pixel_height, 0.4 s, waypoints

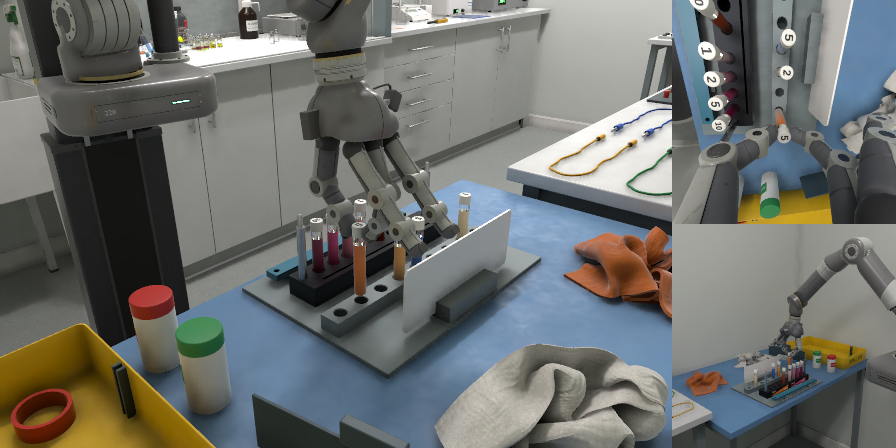R 22 295 628, 10 99 -10, 70 -14 -70, 13, tips 0 -20 176, 30 113 167, 0 17 178, -30 113 167. Camera 435, -1 42 91, 100 2 0

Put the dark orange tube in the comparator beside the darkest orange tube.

R365190157501500501487t500509496i500496503m500486495r500496503
